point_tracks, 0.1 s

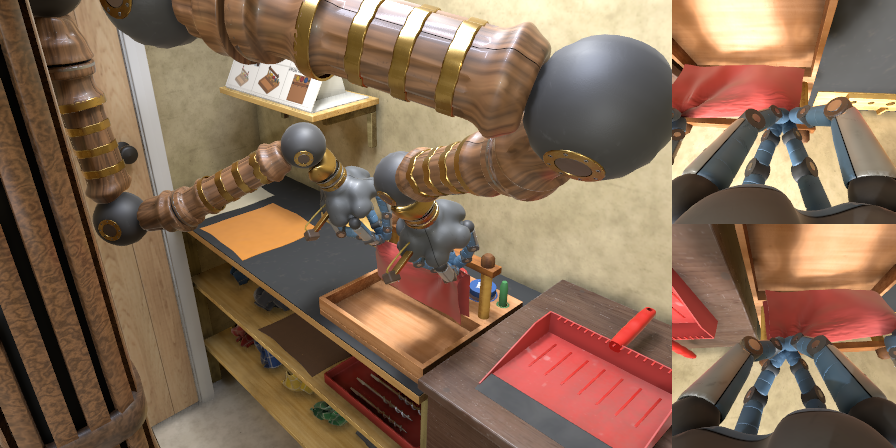R 216 77 1040, 42 51 75, -5 -81 58, 1, tips 0 -8 179, 10 1 179, 0 13 180, -11 4 178. L 96 17 1173, 55 56 62, -84 36 41, 9, tips 0 23 174, 10 8 179, 6 -5 180, -3 4 181. Base. Camera 1531, -5 -89 -46
0: (431.9, 232.1, 0.950)
1: (451.7, 269.0, 1.034)
2: (449.8, 259.4, 1.046)
3: (0.000, -0.008, 0.179)
4: (0.010, 0.001, 0.179)
5: (0.000, 0.013, 0.180)
6: (-0.011, 0.004, 0.178)
10: (350.4, 197.6, 1.098)
11: (374.6, 233.5, 1.179)
12: (386.6, 228.6, 1.167)
13: (0.000, 0.023, 0.174)
14: (0.010, 0.008, 0.179)
15: (0.006, -0.005, 0.180)
16: (-0.003, 0.004, 0.181)
base: (0.000, 0.000, 0.000)

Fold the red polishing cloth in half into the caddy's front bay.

0: (431.9, 237.7, 0.957)
1: (451.6, 273.6, 1.041)
2: (449.8, 264.5, 1.053)
3: (0.000, 0.011, 0.166)
4: (-0.017, 0.000, 0.160)
5: (0.000, -0.017, 0.161)
6: (0.015, 0.000, 0.160)
10: (350.7, 202.4, 1.106)
11: (376.5, 237.0, 1.185)
12: (384.7, 233.7, 1.177)
13: (0.000, 0.017, 0.170)
14: (-0.018, 0.000, 0.160)
15: (0.000, 0.023, 0.160)
16: (0.028, 0.000, 0.160)
